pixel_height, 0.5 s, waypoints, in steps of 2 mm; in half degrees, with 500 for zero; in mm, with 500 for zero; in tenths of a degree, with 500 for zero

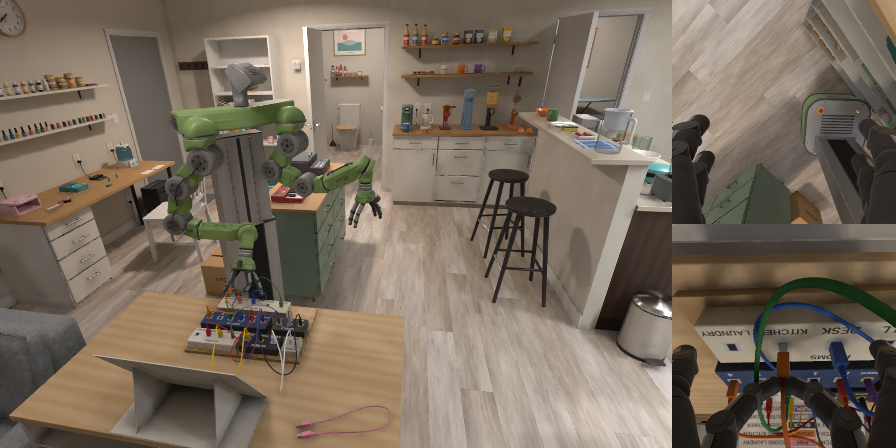R -431 907 1281, -11 85 -51, 98 1 -18, 126, tips 18 -84 143, 18 82 143, -18 8 145, -18 -10 146. L 111 707 1541, 0 100 0, -81 0 -59, 126, tips 18 74 147, 18 -74 147, -18 -74 147, -18 74 147. Base. Camera 1775, -2 43 90, 100 4 0

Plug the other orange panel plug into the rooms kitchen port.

R240293430500500500499t500501500i500500500m500488494r499515493 L365218534 B500500500
